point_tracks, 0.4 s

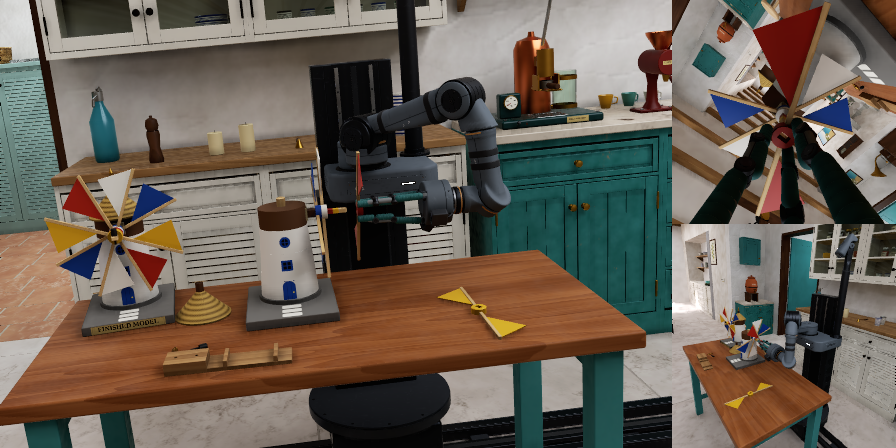R 61 -36 1681, -99 9 -8, 8 99 11, 30. Base. Camera 583, -9 -97 -24
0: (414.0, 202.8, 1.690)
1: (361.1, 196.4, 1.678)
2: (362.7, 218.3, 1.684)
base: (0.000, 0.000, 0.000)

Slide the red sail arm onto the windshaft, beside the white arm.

0: (403.5, 203.6, 1.688)
1: (350.6, 198.4, 1.676)
2: (352.1, 217.9, 1.681)
